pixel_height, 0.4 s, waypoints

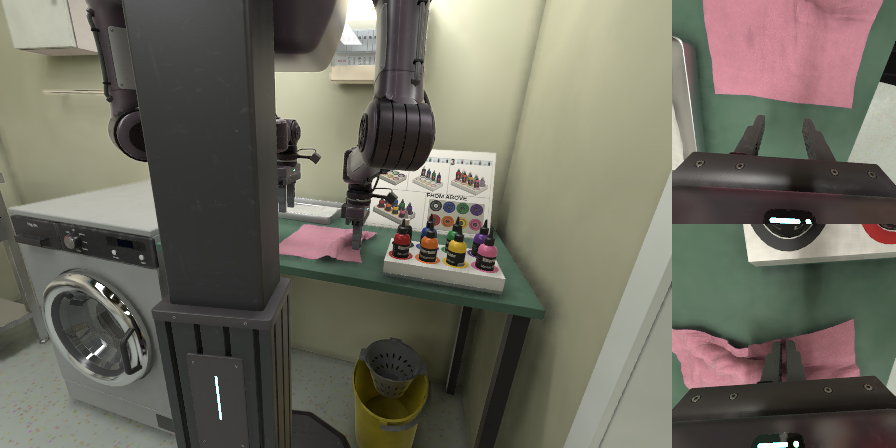R 69 325 787, 0 100 0, -25 0 -97, 5. L -137 240 862, 0 100 0, -26 0 -97, 48. Base. Camera 343, 1 32 95, 100 -4 0

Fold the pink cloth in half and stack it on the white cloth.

R355245012500500500495 L286205102 B500500500
